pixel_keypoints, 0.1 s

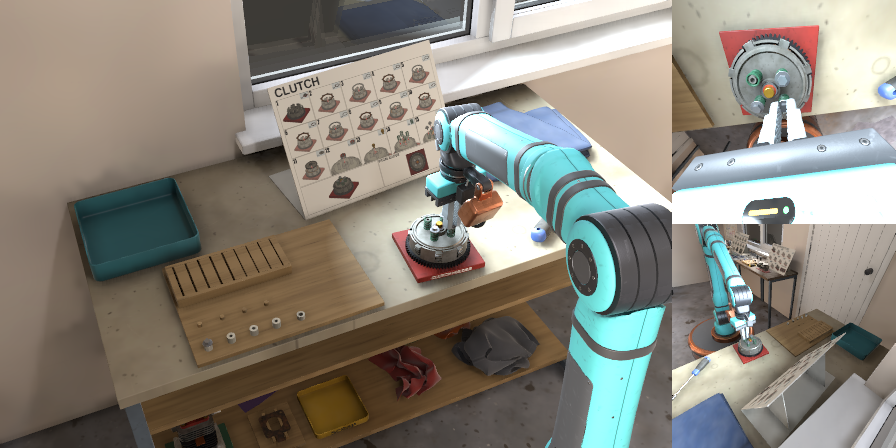R 235 -6 1546, 2 76 65, 89 -32 34, 10. Camera 1103, -2 -76 -65

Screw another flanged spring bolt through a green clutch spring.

R619423500605500498622488502
